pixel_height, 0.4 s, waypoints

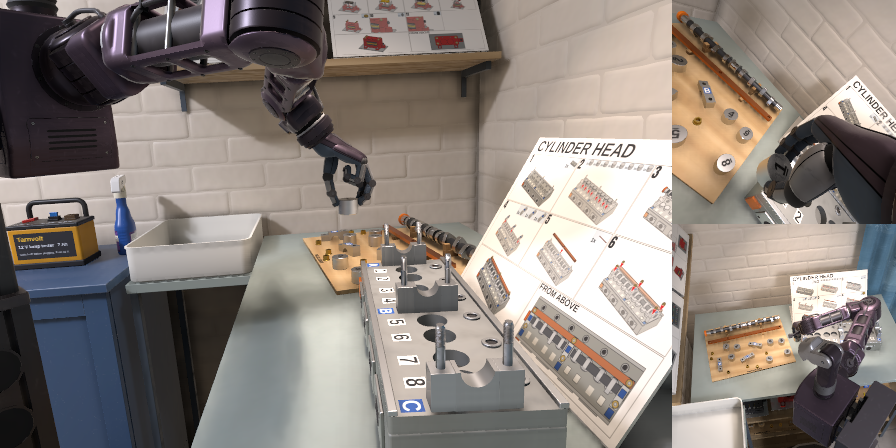R 14 116 754, -1 100 0, 97 1 24, 28, tips 13 19 104, 20 60 105, 5 60 105, -8 34 48, -18 34 43. Base. Camera 294, -1 21 98, 100 5 0

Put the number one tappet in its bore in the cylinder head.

R389183208500505500485t501514497i499493498m500492498r500500501l500500500 B500500500
